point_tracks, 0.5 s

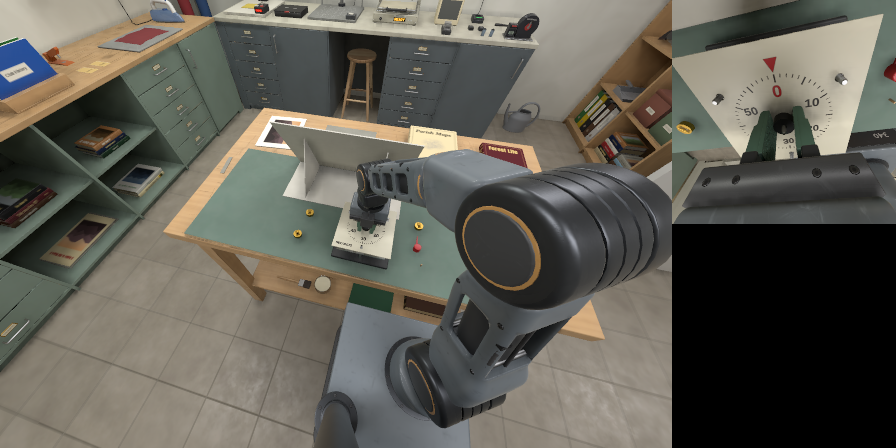R 88 3 644, 0 56 83, 97 20 -14, 24. Camera 630, 0 -56 -83
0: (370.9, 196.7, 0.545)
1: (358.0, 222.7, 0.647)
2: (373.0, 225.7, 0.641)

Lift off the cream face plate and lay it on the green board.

0: (372.8, 186.6, 0.516)
1: (363.2, 216.3, 0.617)
2: (370.4, 217.8, 0.614)
